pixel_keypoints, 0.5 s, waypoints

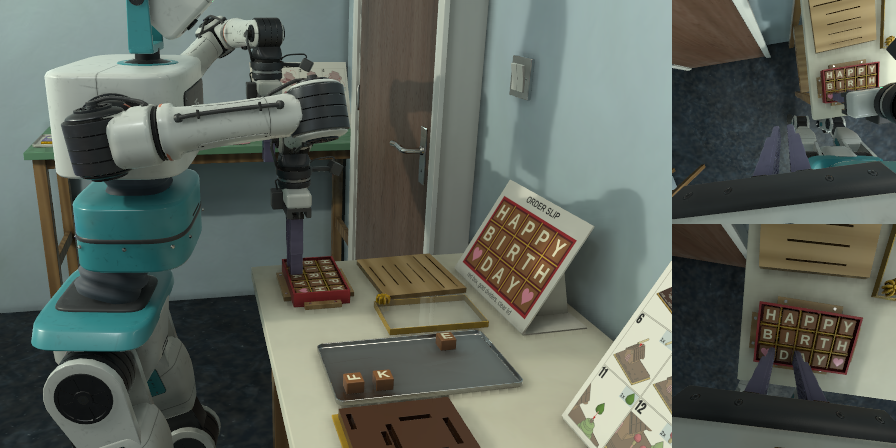R -84 81 1371, -1 94 33, 21 32 -92, 33. L -147 -151 1486, -1 94 33, 20 32 -92, 14. Base. Camera 562, 2 -95 -33

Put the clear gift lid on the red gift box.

R459451493456529495460545490 L431314500433399500431393500 B500500500
